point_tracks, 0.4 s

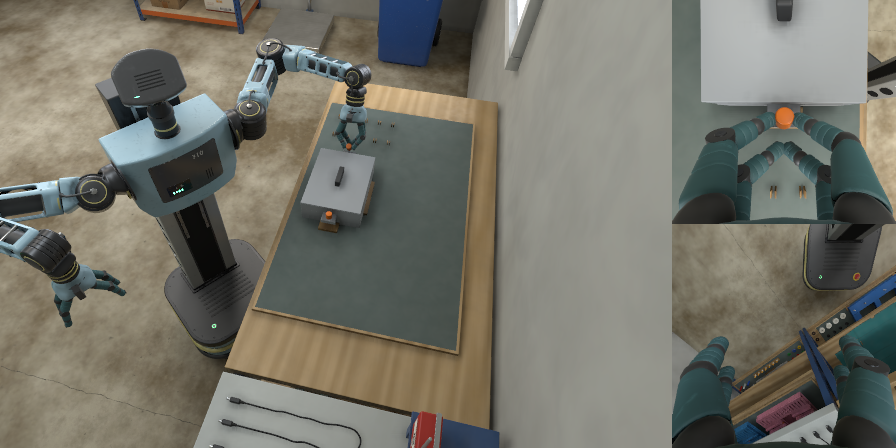R -590 187 1097, -1 60 80, 78 -50 38, 112, tips 19 -66 131, 19 66 131, -19 66 131, -19 -66 131. L 48 -270 1516, -9 84 54, -97 -19 14, 14, tips 18 15 131, 19 -15 131, -19 -6 130, -19 6 130. Base. Camera 1135, 1 -61 -80
0: (68.3, 275.1, 1.002)
1: (63.7, 316.1, 1.072)
2: (117.4, 285.6, 1.122)
3: (0.019, -0.066, 0.131)
4: (0.019, 0.066, 0.131)
5: (-0.019, 0.066, 0.131)
6: (-0.019, -0.066, 0.131)
10: (353.3, 107.1, 1.452)
11: (344.4, 141.4, 1.519)
12: (354.4, 143.0, 1.514)
13: (0.018, 0.015, 0.131)
14: (0.019, -0.015, 0.131)
15: (-0.019, -0.006, 0.130)
16: (-0.019, 0.006, 0.130)
base: (0.000, 0.000, 0.000)

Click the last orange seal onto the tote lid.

0: (68.5, 275.1, 1.002)
1: (63.9, 316.2, 1.072)
2: (117.6, 285.6, 1.123)
10: (355.2, 106.9, 1.489)
11: (346.4, 143.0, 1.521)
12: (352.2, 144.0, 1.519)
13: (0.018, 0.010, 0.129)
14: (0.019, -0.006, 0.128)
15: (-0.019, 0.001, 0.127)
16: (-0.019, -0.001, 0.127)
